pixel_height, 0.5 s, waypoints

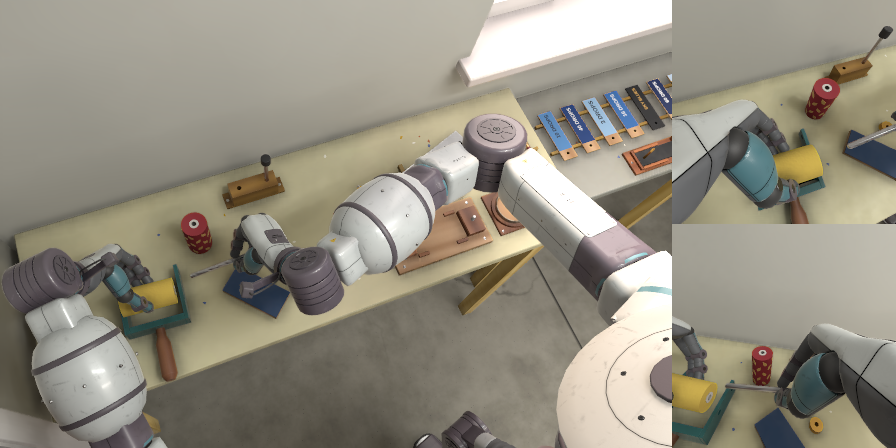R -94 1091 398, -41 91 -2, -20 -7 98, 0, tips 21 47 152, 25 69 154, 9 56 78. L -276 1142 339, 52 82 -26, 28 -44 -85, 44, tips 22 -25 153, 29 -89 154, 6 -91 154. Base. Camera 1237, 8 91 40, 100 -8 0

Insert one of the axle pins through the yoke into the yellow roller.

R242276060491506509501t504514495i502486495m500500500 L143292094500500500486t501484497i500508498m501506498 B500500500
